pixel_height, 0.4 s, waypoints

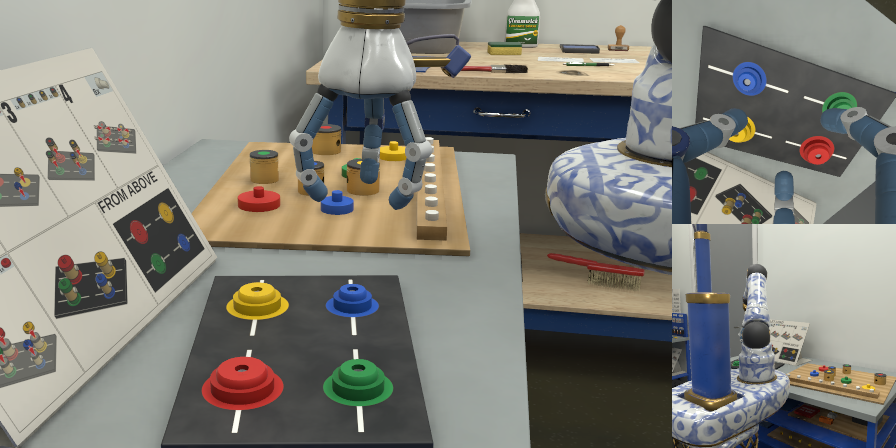R 25 227 745, -4 100 1, -19 0 -98, 69, tips 0 -42 146, 37 21 146, -37 21 147. Base. Camera 399, 0 34 94, 100 0 0

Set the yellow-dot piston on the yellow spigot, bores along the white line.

R362134182501500498500t500500500i500500500m500500500 B500500500
